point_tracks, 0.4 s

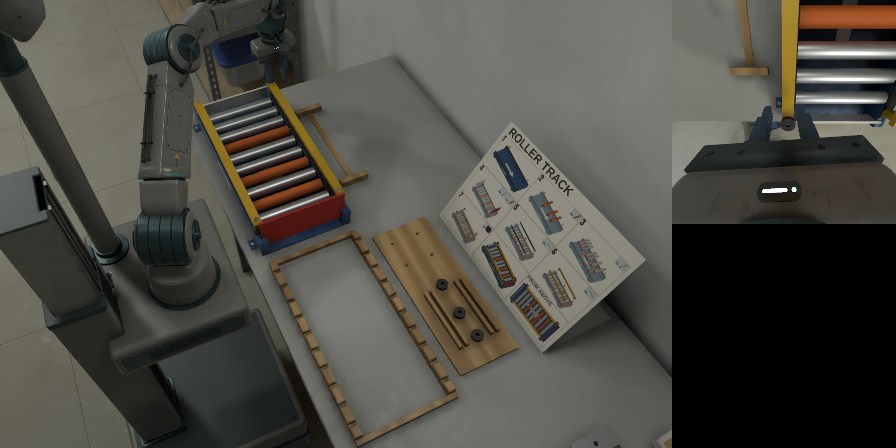R -166 -413 1622, 1 61 79, -86 41 -31, 33. Base. Camera 1967, 0 -61 -79
0: (271.5, 37.6, 1.527)
1: (284.0, 71.6, 1.630)
2: (266.9, 77.9, 1.614)
base: (0.000, 0.000, 0.000)

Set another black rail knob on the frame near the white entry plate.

0: (293.6, 57.4, 1.472)
1: (303.1, 89.6, 1.580)
2: (289.4, 99.4, 1.556)
